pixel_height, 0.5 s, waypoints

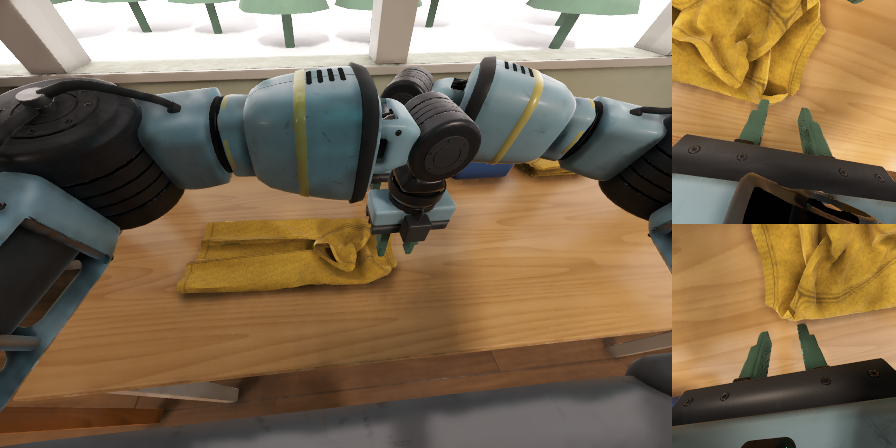R 105 343 351, 0 100 0, -100 0 -8, 35. L 104 332 224, 1 100 0, 100 -1 10, 38. Base. Head -5 50. Camera 417, 0 77 64, 100 0 0

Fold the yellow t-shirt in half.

R378220023493484500497 L387267024508516502497 B500500500
